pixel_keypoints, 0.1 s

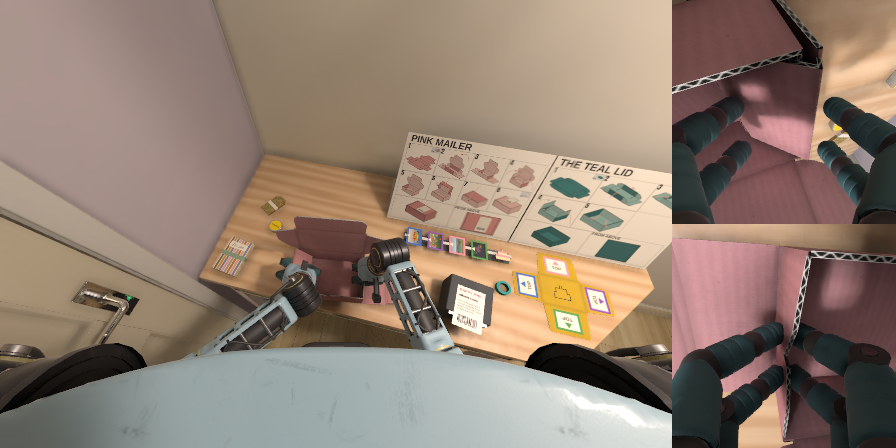R 86 161 745, -15 43 89, -99 -8 -13, 0, tips 19 -6 128, 19 8 129, -19 7 131, -19 -6 130. L -113 137 734, -18 -6 98, -93 -32 -19, 54, tips 19 35 131, 19 -35 131, -19 -33 131, -19 34 131. Base. Head 0 60. Camera 774, 0 -50 -87

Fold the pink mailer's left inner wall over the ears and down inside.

R539563507530580505524579505t500511494i500485493m500464472r500535473 L461582502450555504475572502t500501500i500497500m500497500r500501500 B500500500
